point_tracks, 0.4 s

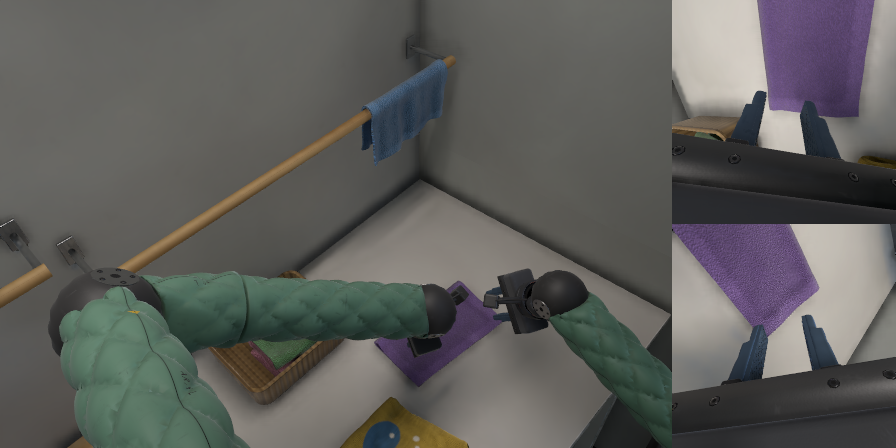R 322 161 1146, -23 20 95, -26 -96 13, 38. L 143 211 1122, -4 33 94, 32 90 -31, 38. Base. Camera 1037, -10 -71 -70
0: (528.9, 299.4, 1.032)
1: (500.0, 317.6, 1.142)
2: (491.4, 289.5, 1.150)
10: (418.4, 319.6, 1.009)
11: (413.0, 344.4, 1.114)
12: (402.5, 316.4, 1.131)
base: (0.000, 0.000, 0.000)

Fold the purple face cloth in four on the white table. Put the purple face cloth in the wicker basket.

0: (515.2, 296.4, 1.017)
1: (492.8, 320.4, 1.124)
2: (488.2, 291.2, 1.139)
10: (403.6, 299.3, 1.028)
11: (405.8, 329.0, 1.127)
12: (401.3, 300.7, 1.149)
